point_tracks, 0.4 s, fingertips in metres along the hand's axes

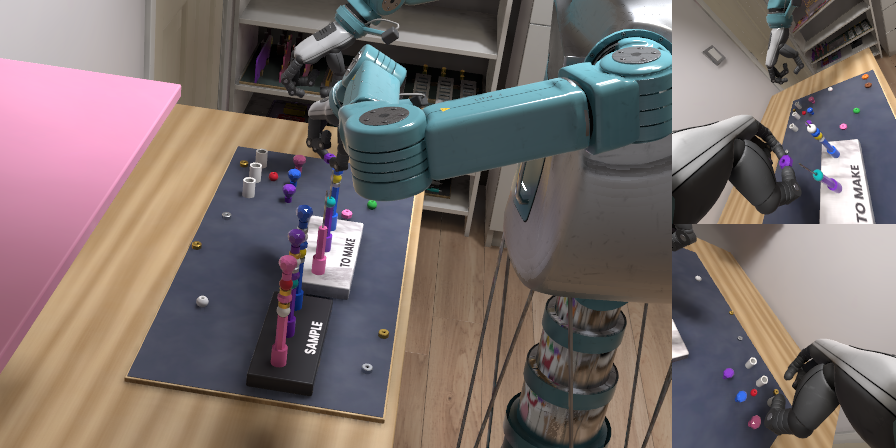R -43 -218 1946, -11 87 49, -97 2 -24, 14, tips 17 26 107, 17 67 107, 6 43 74. L -15 -90 1704, -12 85 52, 53 50 -69, 6, tips 18 -31 107, 18 -59 108, 6 -45 64. Base. Camera 939, 10 -87 -49
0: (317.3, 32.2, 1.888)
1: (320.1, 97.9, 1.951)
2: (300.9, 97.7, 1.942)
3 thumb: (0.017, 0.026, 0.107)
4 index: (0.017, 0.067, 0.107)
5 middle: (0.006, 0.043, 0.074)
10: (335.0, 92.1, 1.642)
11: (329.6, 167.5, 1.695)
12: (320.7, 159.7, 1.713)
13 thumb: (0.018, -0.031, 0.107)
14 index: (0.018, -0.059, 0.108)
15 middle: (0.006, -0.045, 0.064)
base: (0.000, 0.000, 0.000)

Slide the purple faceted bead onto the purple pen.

0: (317.2, 32.3, 1.888)
1: (320.1, 98.0, 1.950)
2: (300.6, 97.8, 1.942)
3 thumb: (0.017, 0.026, 0.106)
5 middle: (0.006, 0.044, 0.074)
10: (340.0, 93.8, 1.648)
11: (333.6, 168.0, 1.703)
12: (326.6, 162.0, 1.717)
13 thumb: (0.018, -0.032, 0.106)
14 index: (0.019, -0.054, 0.106)
